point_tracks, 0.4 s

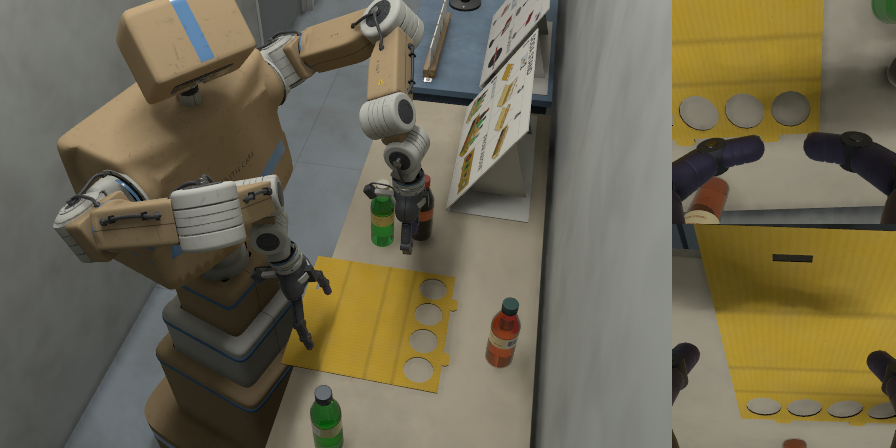R -35 177 1300, 34 71 61, 25 -70 67, 116, tips 0 -66 146, 0 66 147. L 151 34 1332, 11 70 70, 25 -70 66, 23, tips 0 20 130, 0 -20 130. Base. Camera 1916, -5 -70 -72
0: (293.4, 272.7, 1.227)
1: (307.3, 342.2, 1.254)
2: (325.9, 287.3, 1.346)
3: (0.000, -0.066, 0.146)
4: (0.000, 0.066, 0.147)
10: (408.3, 196.2, 1.248)
11: (412.2, 232.3, 1.346)
12: (408.4, 248.0, 1.317)
13: (0.000, 0.020, 0.130)
14: (0.000, -0.020, 0.130)
base: (0.000, 0.000, 0.000)

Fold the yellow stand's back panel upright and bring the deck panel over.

0: (294.1, 272.8, 1.234)
1: (308.2, 341.7, 1.262)
2: (326.6, 286.9, 1.353)
10: (430.3, 241.6, 1.280)
11: (433.2, 273.9, 1.379)
12: (429.9, 290.1, 1.349)
14: (0.000, -0.020, 0.131)
base: (0.000, 0.000, -0.001)
